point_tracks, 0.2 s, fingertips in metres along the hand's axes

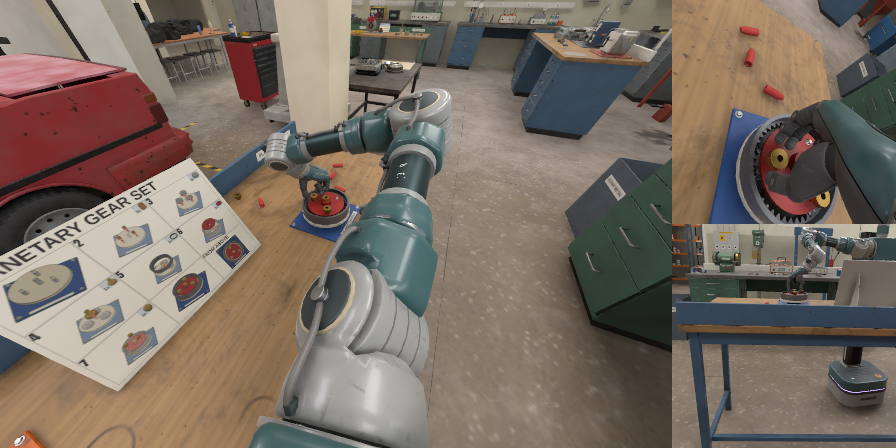R -73 -98 744, -1 69 72, 70 -51 50, 34, tips 15 22 125, 24 71 125, 6 71 125, -10 40 66, -21 39 59. Base. Head -78 46. Camera 1394, 0 -69 -72
0: (310.4, 161.1, 0.658)
1: (306.9, 197.1, 0.730)
2: (319.0, 189.8, 0.758)
3 thumb: (0.015, 0.022, 0.125)
4 index: (0.024, 0.071, 0.125)
5 middle: (0.006, 0.071, 0.125)
6 ring: (-0.010, 0.040, 0.066)
7 little: (-0.021, 0.039, 0.059)
base: (0.000, 0.000, 0.000)
head: (-1.364, 0.798)

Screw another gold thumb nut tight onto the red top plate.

0: (310.3, 161.1, 0.657)
1: (308.0, 197.5, 0.729)
2: (317.6, 189.2, 0.759)
3 thumb: (0.015, 0.023, 0.125)
4 index: (0.024, 0.070, 0.125)
7 little: (-0.022, 0.039, 0.059)
head: (-1.363, 0.798)
